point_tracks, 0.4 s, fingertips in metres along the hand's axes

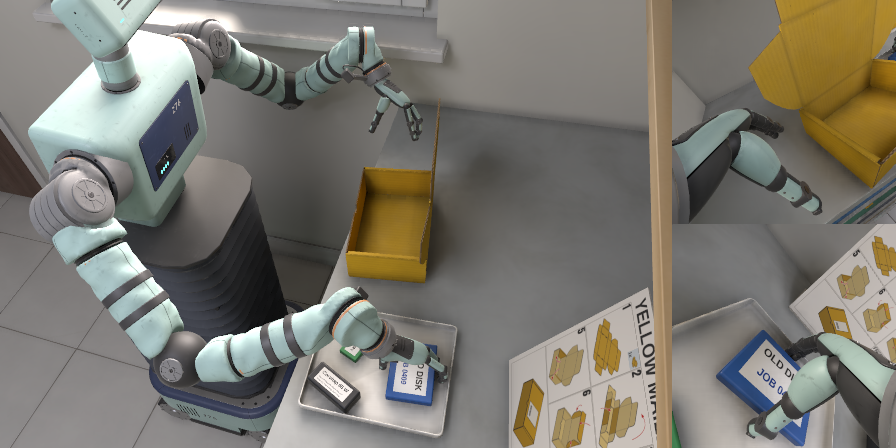R 132 258 1000, 10 65 76, 97 10 -20, 81, tips 13 -10 102, 18 91 103, 4 93 103. L 129 -205 1266, -6 90 44, -93 -21 29, 81, tips 13 10 103, 18 -89 104, 4 -90 105. Base. Camera 952, -9 -65 -76
0: (410.3, 335.2, 0.909)
1: (381.7, 364.8, 1.010)
2: (438.7, 373.3, 0.990)
3 thumb: (0.013, -0.010, 0.102)
4 index: (0.018, 0.091, 0.103)
5 middle: (0.004, 0.093, 0.103)
10: (398.5, 77.4, 1.213)
11: (371.2, 128.0, 1.280)
12: (414.4, 135.2, 1.251)
13 thumb: (0.013, 0.010, 0.103)
14 index: (0.018, -0.089, 0.104)
15 middle: (0.004, -0.090, 0.105)
base: (0.000, 0.000, 0.000)

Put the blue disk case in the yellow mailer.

0: (410.5, 335.1, 0.908)
1: (381.9, 364.8, 1.009)
2: (439.0, 373.3, 0.988)
3 thumb: (0.013, -0.016, 0.100)
4 index: (0.018, 0.095, 0.102)
5 middle: (0.004, 0.095, 0.102)
10: (398.4, 77.4, 1.213)
11: (371.1, 128.0, 1.280)
12: (414.4, 135.2, 1.251)
13 thumb: (0.012, 0.010, 0.104)
